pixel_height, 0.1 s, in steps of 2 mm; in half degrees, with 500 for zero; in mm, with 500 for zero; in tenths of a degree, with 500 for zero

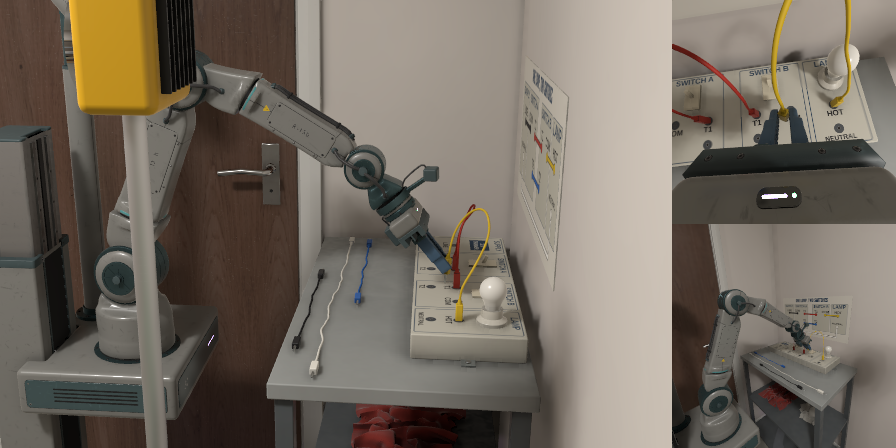R 191 510 1445, 63 77 -10, -16 0 -99, 14. Base. Camera 1482, 0 29 96, 100 0 0

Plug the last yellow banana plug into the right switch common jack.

R452272479499494489486 B500500500
